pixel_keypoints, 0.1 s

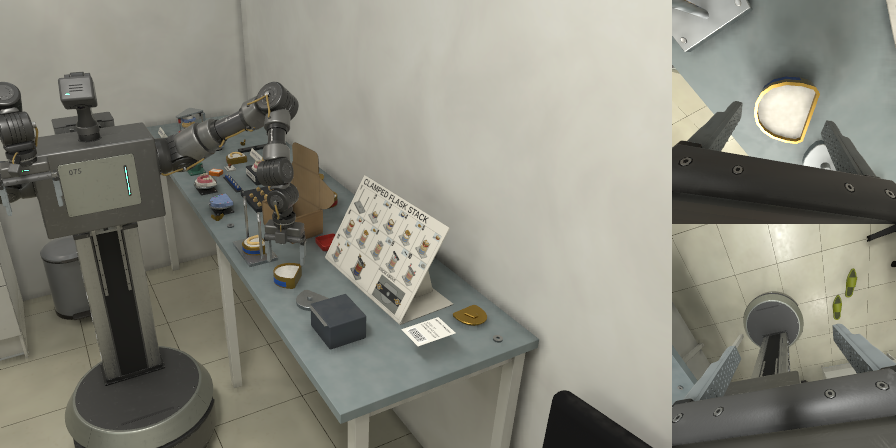R -777 -47 1591, 1 89 46, -89 21 -39, 110. L -153 107 1886, 0 89 46, 97 10 -21, 95. Base. Camera 1039, -1 -89 -46

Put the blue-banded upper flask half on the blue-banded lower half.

R189407500 L448504503 B500500500
